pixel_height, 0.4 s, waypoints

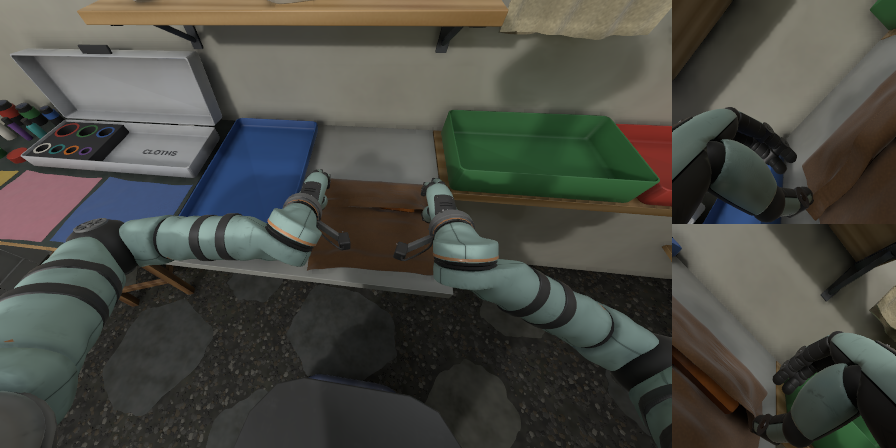R 171 406 314, 7 85 52, 11 -52 84, 32, tips 13 17 105, 17 61 105, 4 61 106. L -42 404 346, 7 87 49, -12 50 -86, 24, tips 13 -21 104, 18 -58 105, 3 -57 105. Base. Head 9 41. Camera 455, -3 83 55, 100 4 0

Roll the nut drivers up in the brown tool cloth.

R449218071453501506501t500500500i500501501m500500500 L352189056447500508501t500501500i500500500m501500500 B500500500 E499500
